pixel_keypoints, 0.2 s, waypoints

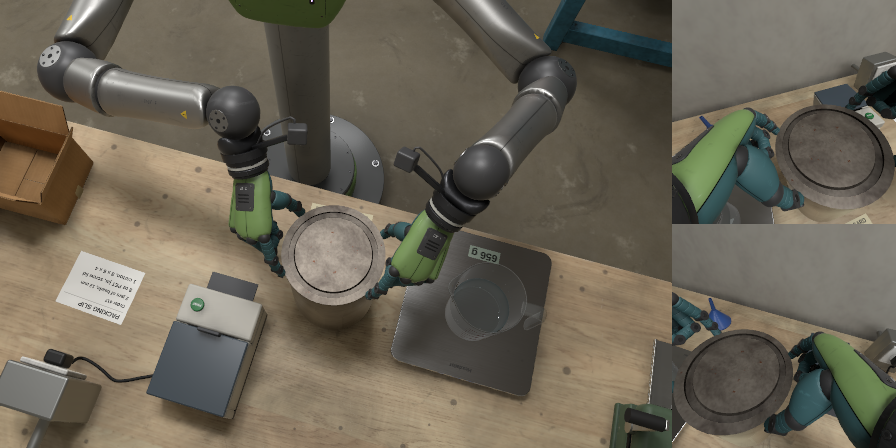R -68 27 927, 46 44 77, -29 90 -34, 60, tips 9 -4 123, 11 99 124, 6 44 73, -10 41 64, -22 39 59. L 62 59 916, -48 20 86, 24 -91 34, 59, tips 10 3 123, 11 -98 124, 6 -44 73, -10 -41 65, -22 -40 58. Camera 2033, 0 -34 -94

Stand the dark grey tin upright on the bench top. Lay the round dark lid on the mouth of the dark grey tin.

R404468504456488503443553505t506499501i504500501m500500500r500499501l500500500 L592540502551520502538595501t506502501i504500502m500500501r500500499l500500500
